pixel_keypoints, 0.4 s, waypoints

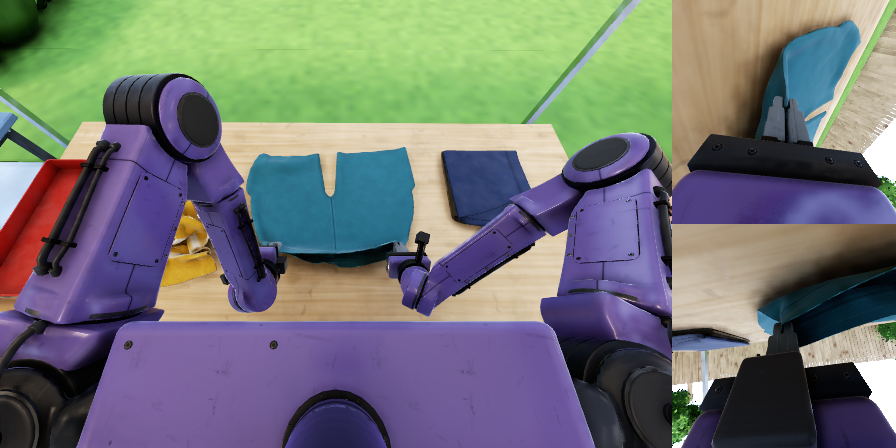R 175 68 703, 0 -34 94, -100 1 0, 2. L -168 68 703, 0 -33 94, 0 -94 -33, 7. Base. Head 0 64. Camera 733, 0 -44 -90

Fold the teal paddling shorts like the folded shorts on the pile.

R573573504563540504558540504 L428573504439536506440545501 B500500500 E500500
